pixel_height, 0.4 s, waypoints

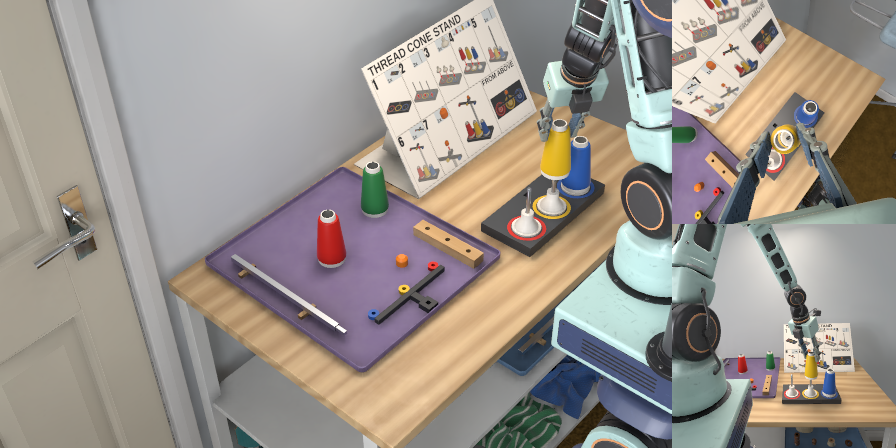R 353 1069 1503, -4 92 39, 99 -1 13, 44. Base. Camera 1287, -4 65 76, 100 7 0

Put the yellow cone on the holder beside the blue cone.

R556155154500500500494 B500500500
